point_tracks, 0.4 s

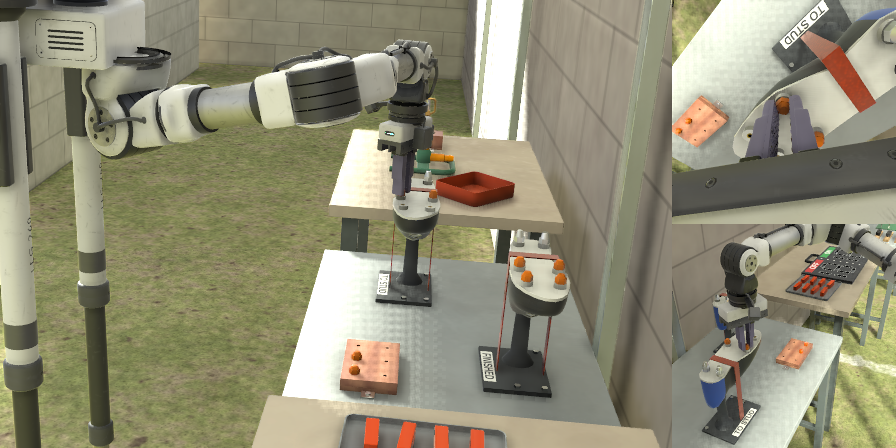R 116 -66 1690, -5 94 33, 55 -25 80, 13. Base. Camera 1390, 5 -94 -32
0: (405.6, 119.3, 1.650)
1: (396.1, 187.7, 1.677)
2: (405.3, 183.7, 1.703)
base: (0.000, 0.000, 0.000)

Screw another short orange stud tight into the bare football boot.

0: (405.6, 119.3, 1.650)
1: (393.8, 188.6, 1.671)
2: (407.6, 182.8, 1.709)
